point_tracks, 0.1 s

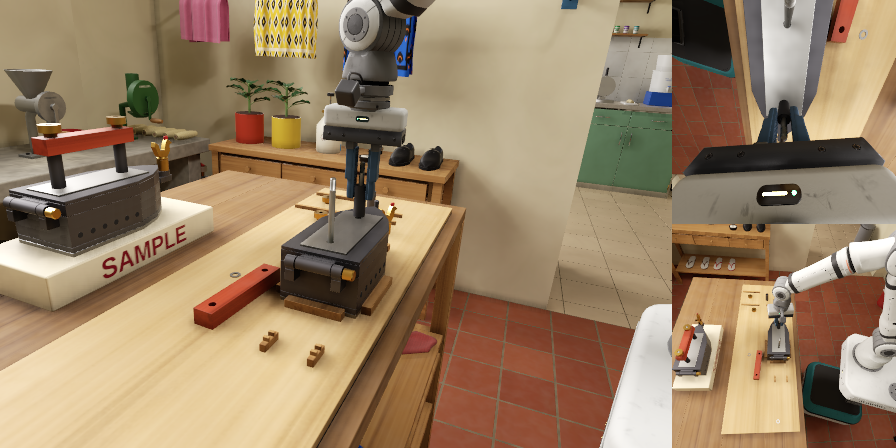R 37 -51 672, -5 94 35, -96 -14 23, 17. Camera 1139, 5 -94 -34
0: (365.7, 106.3, 0.630)
1: (372.0, 190.5, 0.667)
2: (347.7, 187.6, 0.676)

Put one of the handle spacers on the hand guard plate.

0: (365.6, 108.7, 0.631)
1: (370.5, 192.5, 0.669)
2: (348.7, 189.8, 0.677)
